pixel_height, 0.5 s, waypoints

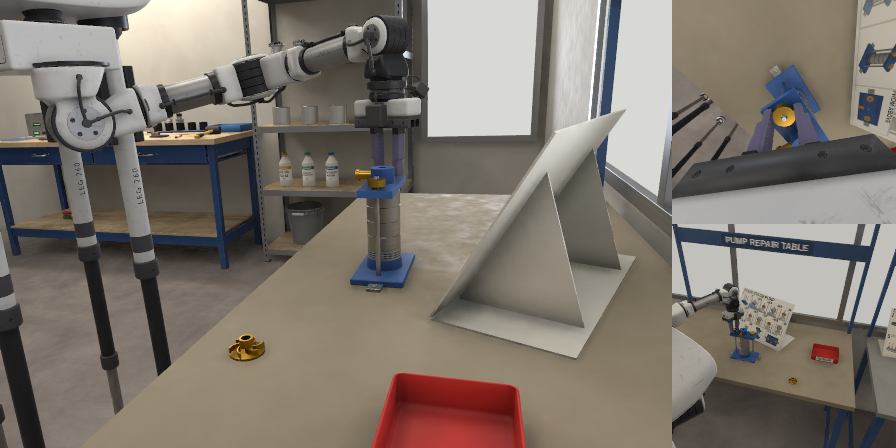R 88 144 889, 0 100 0, 78 -1 -62, 28. Base. Camera 322, -1 26 96, 100 5 0

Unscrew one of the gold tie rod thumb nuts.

R387167178499372501491 B500500500
